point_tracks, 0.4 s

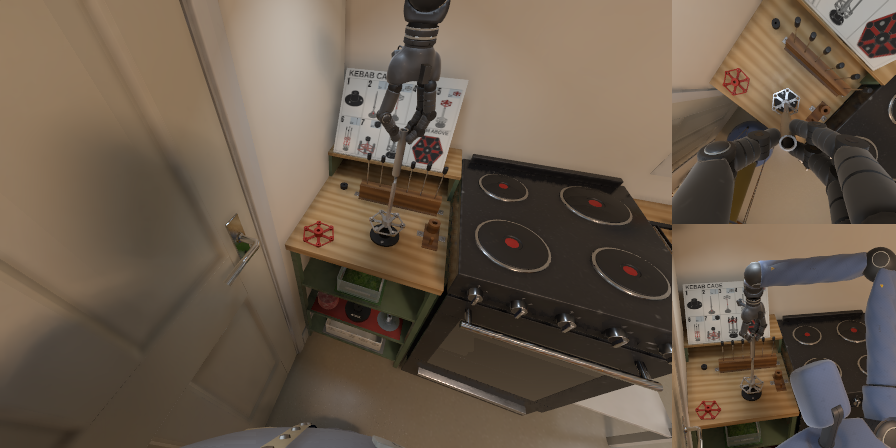R 158 -218 614, 0 70 71, 96 -20 19, 8, tips 0 -15 176, 15 16 177, -15 15 178. Base. Camera 655, 0 -70 -71
0: (411.6, 76.6, 0.528)
1: (395.6, 132.9, 0.611)
2: (406.4, 131.4, 0.616)
3: (0.000, -0.015, 0.176)
4: (0.015, 0.016, 0.177)
5: (-0.015, 0.015, 0.178)
base: (0.000, 0.000, 0.000)

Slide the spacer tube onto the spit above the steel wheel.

0: (411.1, 81.0, 0.534)
1: (396.8, 135.9, 0.618)
2: (404.3, 134.9, 0.621)
3: (0.000, -0.011, 0.175)
4: (0.015, 0.011, 0.176)
5: (-0.015, 0.011, 0.177)
